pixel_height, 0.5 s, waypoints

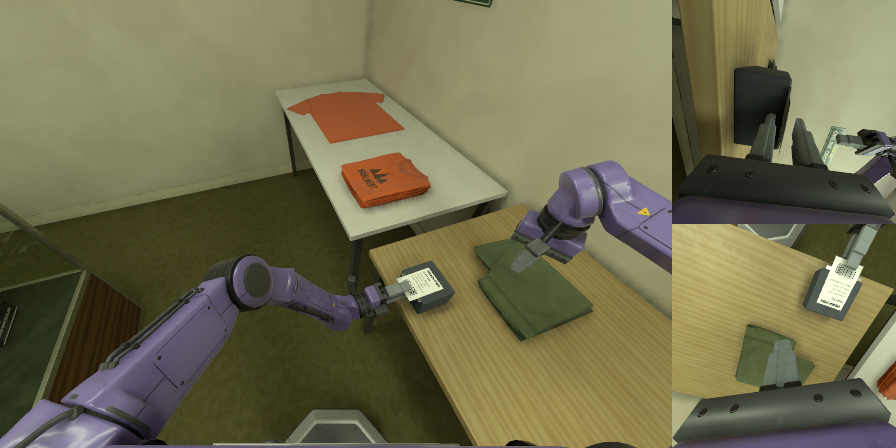R 401 460 296, 1 100 -1, -75 1 66, 0. L 201 668 343, 94 0 34, 0 -100 0, 26. Base. Head 0 48. Camera 742, 0 74 67, 100 0 0

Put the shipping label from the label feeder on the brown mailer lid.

R519263282 L403288074500500500474 B500500500
